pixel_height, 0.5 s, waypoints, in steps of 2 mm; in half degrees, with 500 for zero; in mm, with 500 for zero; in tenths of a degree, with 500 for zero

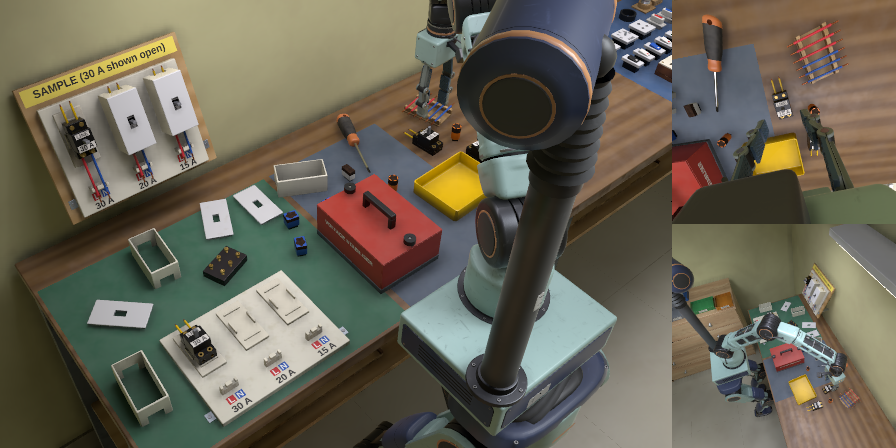R 228 989 1364, 0 100 0, 72 0 69, 59. Base. Camera 1920, 0 71 70, 100 -1 0

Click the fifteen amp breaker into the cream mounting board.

R428133420500499500500 B500500500
